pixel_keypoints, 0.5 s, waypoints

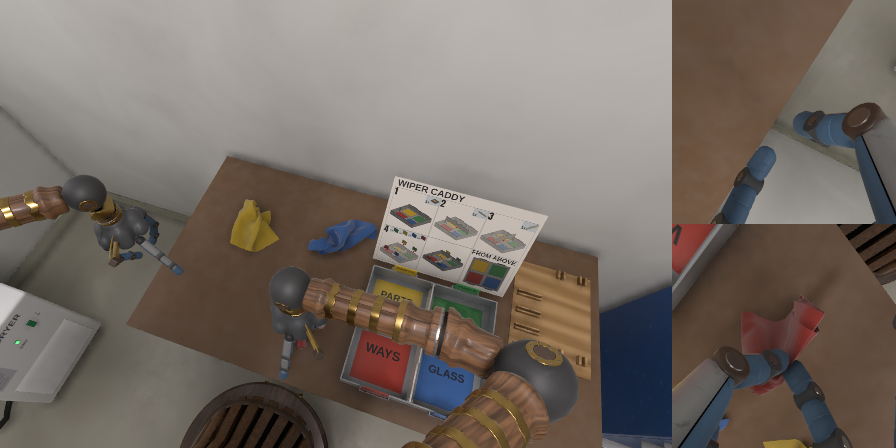R -87 256 921, -1 48 88, -95 -27 14, 0, tips 0 -7 178, 129 0 171, 2 10 179, -116 0 177. L -556 68 1035, -1 48 88, -54 74 -41, 30, tips 0 25 179, 146 0 157, 0 -25 179, -144 0 159. Base. Camera 1090, 0 -48 -88

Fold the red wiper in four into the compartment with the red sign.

R473637522479655520472651520t500527480i501500499m498459466r500500500 L288504500301545499316522502t500500500i500500500m500500500r497500498 B500500500
